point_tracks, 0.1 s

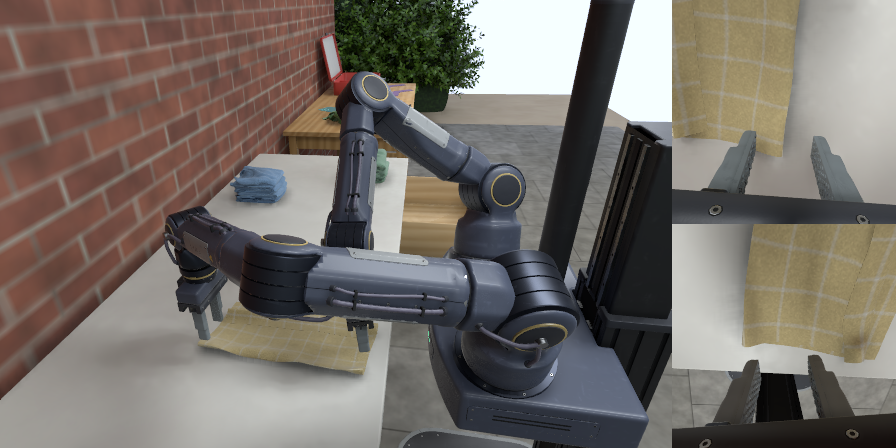R 52 220 854, 14 84 52, -3 -53 85, 40. L -255 205 889, 3 89 46, -23 46 -86, 46. Base. Camera 1457, -3 -89 -46
0: (355.0, 288.5, 0.791)
1: (363.1, 346.8, 0.828)
2: (360.5, 324.1, 0.879)
10: (199.7, 274.6, 0.833)
11: (202.0, 334.5, 0.860)
12: (217.6, 313.2, 0.917)
base: (0.000, 0.000, 0.000)

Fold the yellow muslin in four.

0: (350.1, 286.4, 0.781)
1: (353.2, 347.3, 0.815)
2: (355.0, 324.8, 0.866)
10: (199.8, 274.7, 0.833)
11: (202.1, 334.6, 0.860)
12: (217.6, 313.3, 0.917)
